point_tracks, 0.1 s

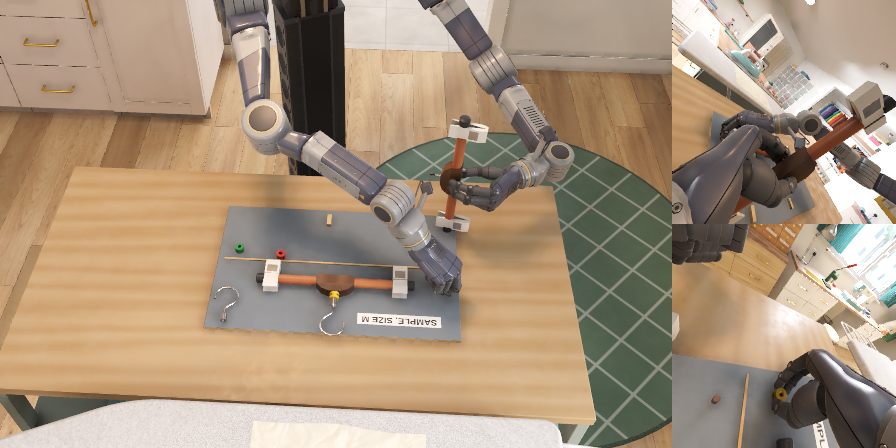R 215 127 1522, 0 65 76, 87 38 -33, 11, tips 16 33 124, 24 59 126, 7 59 125, -9 40 61, -21 40 55. L 248 -90 1517, -98 -15 13, 19 -74 64, 16, tips 16 -31 124, 24 -62 125, 7 -61 125, -10 -43 55, -22 -42 50. Base. Camera 1266, 0 -65 -76
0: (444.5, 247.7, 1.431)
1: (431.3, 280.7, 1.527)
2: (445.0, 286.8, 1.517)
3: (0.016, 0.033, 0.124)
4: (0.024, 0.059, 0.126)
5: (0.007, 0.059, 0.125)
6: (-0.009, 0.040, 0.061)
7: (-0.021, 0.040, 0.055)
10: (512.8, 187.9, 1.502)
11: (455.2, 173.7, 1.529)
12: (453.6, 186.0, 1.506)
13: (0.016, -0.031, 0.124)
14: (0.024, -0.062, 0.125)
15: (0.007, -0.061, 0.125)
16: (-0.010, -0.043, 0.055)
17: (-0.022, -0.042, 0.050)
base: (0.000, 0.000, 0.000)

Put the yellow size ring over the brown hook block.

0: (444.6, 247.9, 1.431)
1: (433.8, 282.0, 1.525)
2: (442.5, 285.8, 1.518)
3: (0.016, 0.042, 0.122)
4: (0.023, 0.055, 0.124)
5: (0.006, 0.054, 0.123)
6: (-0.009, 0.040, 0.059)
7: (-0.021, 0.040, 0.053)
10: (512.6, 188.4, 1.504)
11: (454.7, 176.7, 1.526)
12: (453.7, 184.1, 1.512)
13: (0.015, -0.058, 0.113)
14: (0.023, -0.050, 0.121)
15: (0.005, -0.046, 0.118)
16: (-0.010, -0.044, 0.055)
17: (-0.021, -0.042, 0.050)
